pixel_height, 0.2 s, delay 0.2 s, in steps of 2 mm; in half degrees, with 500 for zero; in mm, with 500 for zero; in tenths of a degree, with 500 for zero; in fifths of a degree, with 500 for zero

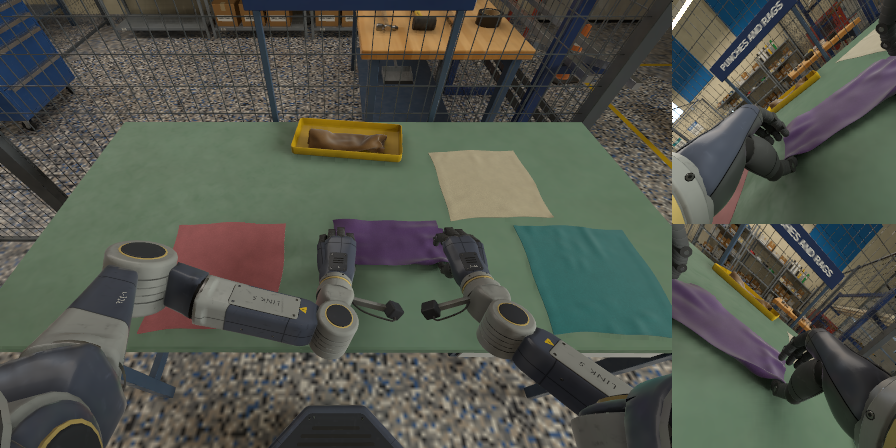R 238 578 362, 0 84 54, -7 -54 84, 35, tips 15 23 124, 21 72 126, 4 73 125, -12 73 122, -28 75 109. L 18 578 362, 0 84 55, -7 55 -83, 35, tips 15 -22 124, 21 -72 125, 4 -73 125, -13 -73 122, -28 -75 109. Base. Head 0 52. Camera 1455, 0 79 61, 100 0 0

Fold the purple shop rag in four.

R444251454484500500530t500479499i500508500m500508500r500508500l500507500 L339251455484500500525t500515501i500492500m500492501r500492500l500493500 B500500500
